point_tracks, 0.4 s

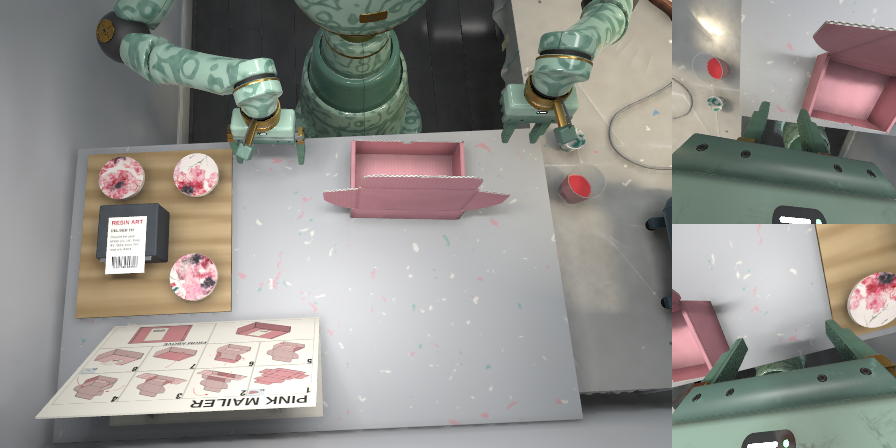R -129 -132 1026, 1 46 89, -100 -2 2, 110. L 336 -162 952, 1 39 92, -100 -2 2, 40. Base. Camera 1086, -1 -25 -97
0: (261.4, 116.9, 0.920)
1: (302.4, 156.5, 1.025)
2: (236.8, 155.1, 1.028)
10: (542.3, 94.0, 0.841)
11: (502.5, 134.2, 0.952)
12: (535.6, 134.7, 0.951)
base: (0.000, 0.000, 0.000)

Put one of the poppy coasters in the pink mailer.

0: (197.6, 115.9, 0.926)
1: (244.6, 155.3, 1.031)
2: (179.4, 153.7, 1.034)
10: (544.4, 93.8, 0.840)
11: (504.0, 133.4, 0.952)
12: (537.0, 134.0, 0.951)
